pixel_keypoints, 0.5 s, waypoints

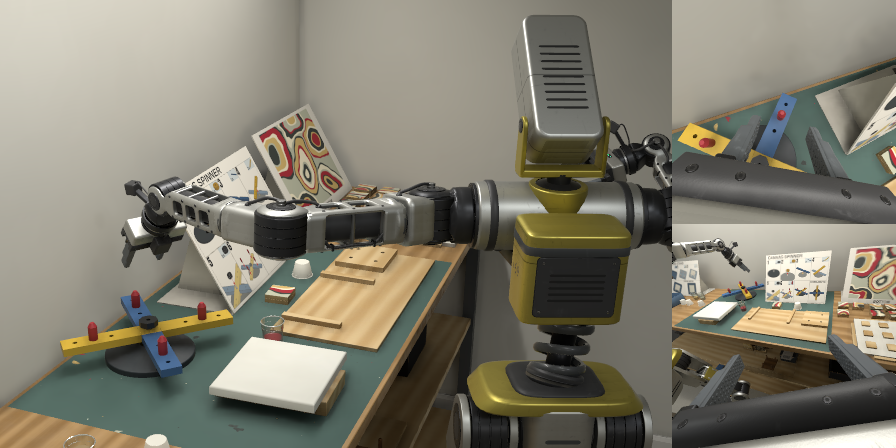R 522 -99 1988, -94 32 10, -6 -45 89, 110. L -388 66 1758, -39 56 73, 79 -20 57, 60. Base. Camera 877, 1 -94 -35

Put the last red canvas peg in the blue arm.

R778408500 L324492493327536493291550493 B500500500
